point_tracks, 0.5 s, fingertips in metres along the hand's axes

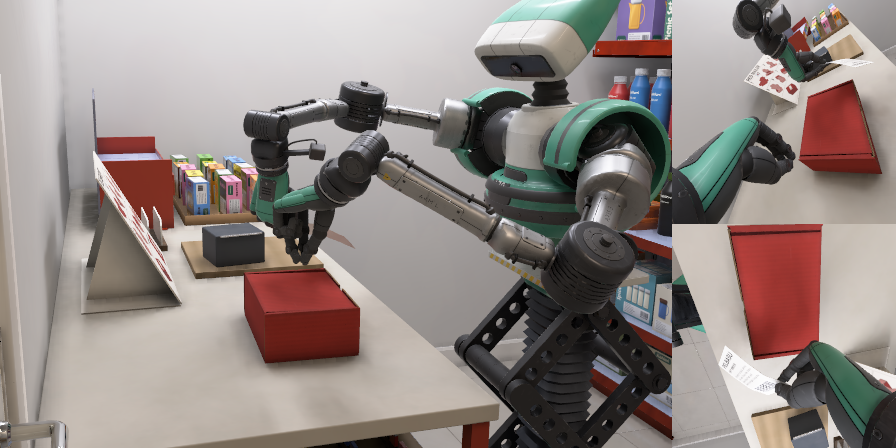R -74 -2 1482, 36 37 86, -35 90 -24, 0, tips 15 42 124, 17 51 125, 6 45 63, -10 43 56, -22 42 51. L -51 47 1195, -15 92 36, 67 36 -65, 0, tips 15 -42 124, 24 -50 125, 6 -50 125, -10 -42 60, -21 -41 54. Base. Camera 1379, 1 -98 -22
0: (269.1, 197.0, 1.379)
1: (298.1, 217.3, 1.484)
2: (294.3, 226.7, 1.479)
3 thumb: (0.015, 0.042, 0.124)
4 index: (0.017, 0.051, 0.125)
5 middle: (0.006, 0.045, 0.063)
6 ring: (-0.010, 0.043, 0.056)
7 little: (-0.022, 0.042, 0.051)
10: (312.9, 180.7, 1.152)
11: (306.0, 256.2, 1.188)
12: (297.7, 251.2, 1.201)
13 thumb: (0.015, -0.042, 0.124)
14 index: (0.024, -0.050, 0.125)
15 middle: (0.006, -0.050, 0.125)
16 ring: (-0.010, -0.042, 0.060)
17 little: (-0.021, -0.041, 0.054)
base: (0.000, 0.000, 0.000)

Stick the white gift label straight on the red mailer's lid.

0: (260.2, 196.1, 1.403)
1: (310.6, 220.4, 1.471)
2: (305.0, 229.2, 1.471)
3 thumb: (0.019, 0.062, 0.116)
4 index: (0.020, 0.033, 0.116)
6 ring: (-0.010, 0.044, 0.055)
7 little: (-0.021, 0.041, 0.052)
10: (313.1, 181.2, 1.153)
11: (306.2, 256.6, 1.189)
12: (297.9, 251.6, 1.202)
13 thumb: (0.016, -0.045, 0.123)
14 index: (0.024, -0.048, 0.125)
15 middle: (0.006, -0.049, 0.125)
